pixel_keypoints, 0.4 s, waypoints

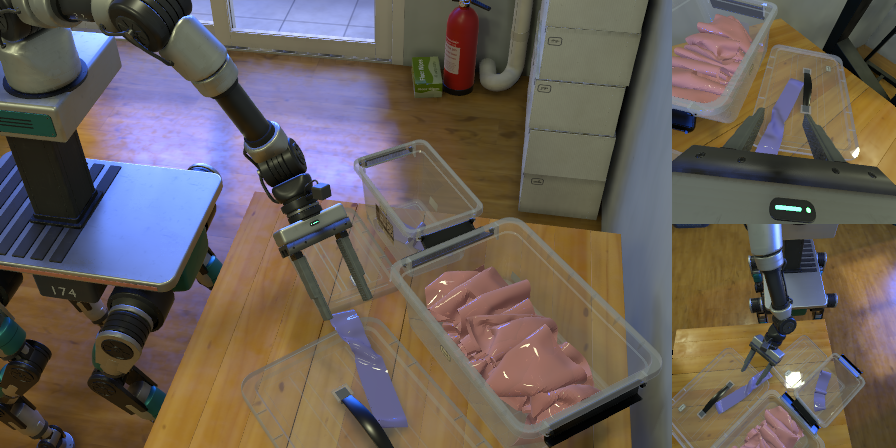R 18 140 1459, 42 91 0, -84 38 -39, 72. Camera 1215, -3 -73 -68

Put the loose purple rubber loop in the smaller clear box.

R483531511532606505491636508
